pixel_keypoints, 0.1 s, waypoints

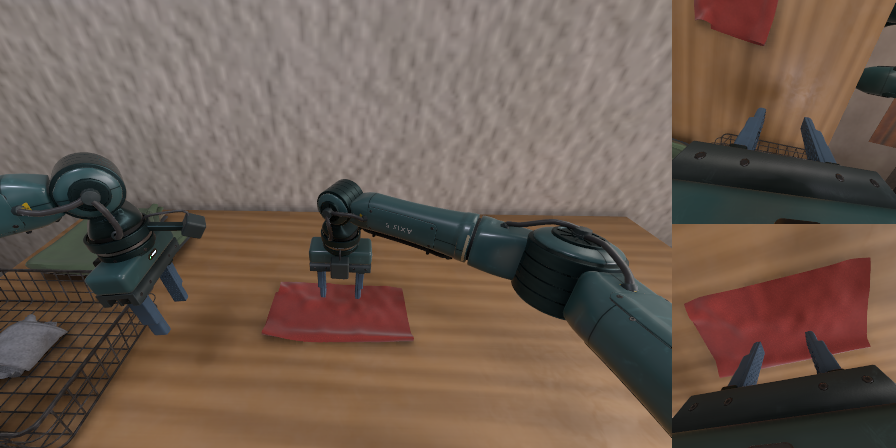R 9 135 596, 1 82 57, 100 3 -5, 59. L -249 128 439, 10 82 56, 0 57 -82, 50. Base. Head 0 34. Camera 1316, 0 -83 -56

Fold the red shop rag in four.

R503547533483611529521613530 L294535501 B500500500 E502500
